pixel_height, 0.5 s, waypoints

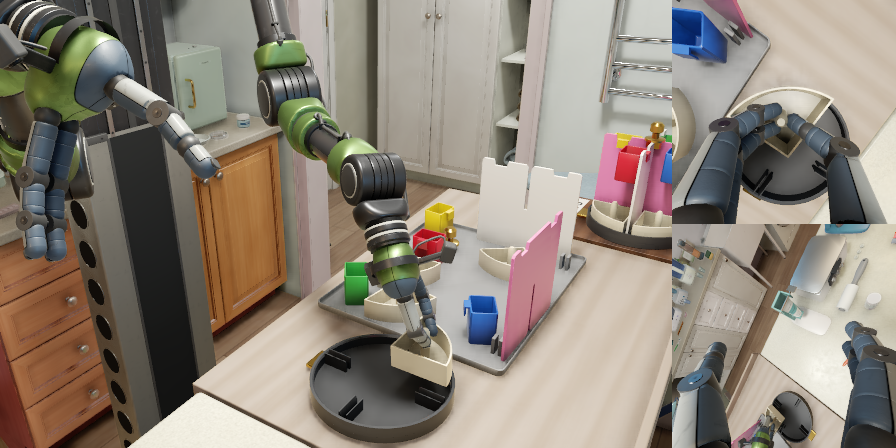R -171 186 441, 36 73 -59, -90 44 -1, 126, tips 0 -75 146, 12 74 147, -12 74 147. L 112 530 744, 34 94 -2, -10 2 -99, 4, tips 0 11 145, 12 -11 146, -12 -10 147. Base. Camera 629, -1 43 90, 100 3 0

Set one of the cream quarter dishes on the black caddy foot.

R119201443 L423333098499500500496t500495498i500505498m500505498
